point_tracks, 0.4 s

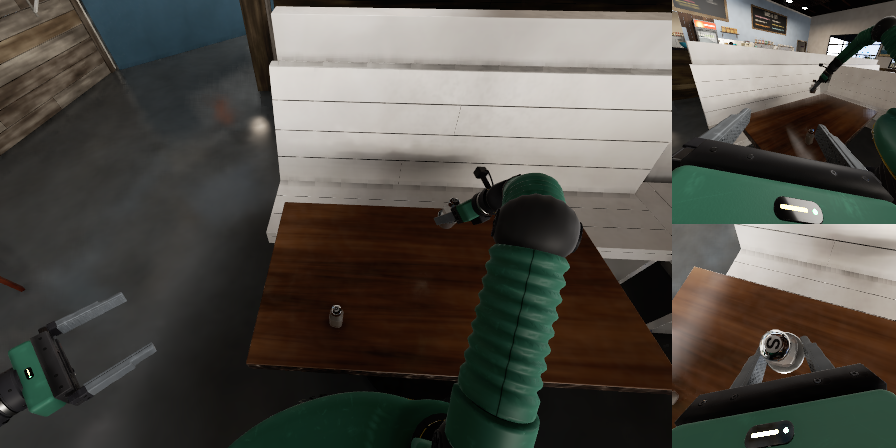R 343 -24 879, -25 19 95, 87 -38 31, 57. L -370 182 514, 68 -42 60, 69 64 -34, 110. Base. Head -15 50. Camera 867, 0 -64 -77
0: (473.9, 205.9, 0.765)
1: (436.6, 220.1, 0.867)
2: (455.4, 210.7, 0.891)
10: (44.6, 372.0, 0.443)
11: (147.2, 352.0, 0.492)
12: (115.2, 297.2, 0.537)
base: (0.000, 0.000, 0.000)
head: (-0.253, 0.870)

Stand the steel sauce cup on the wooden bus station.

0: (462.2, 187.6, 0.698)
1: (423.4, 206.2, 0.798)
2: (441.7, 196.3, 0.823)
10: (44.3, 372.2, 0.443)
11: (146.9, 352.2, 0.492)
12: (114.9, 297.4, 0.536)
base: (0.000, 0.000, 0.001)
